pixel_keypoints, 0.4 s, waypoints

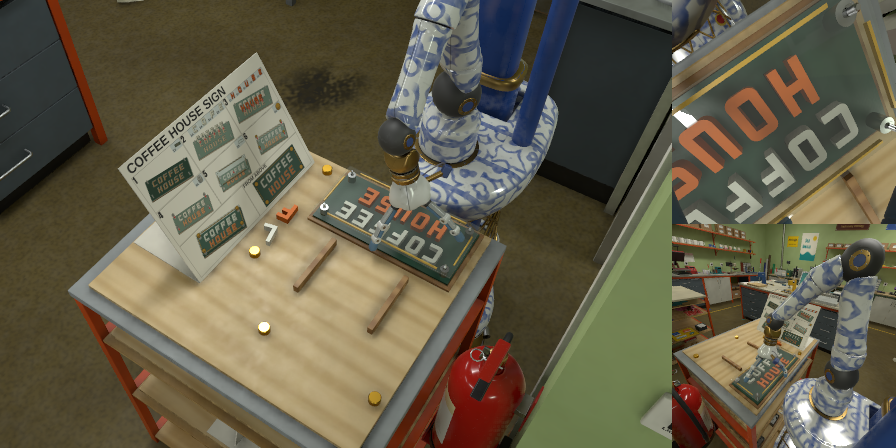R 179 10 1472, 24 71 66, -10 69 -72, 142, tips 0 -105 130, 89 51 133, -94 55 129. Base. Camera 1209, 1 -62 -79

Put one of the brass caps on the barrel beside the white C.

R571443499t500501501i501501499m500499502 B500500500
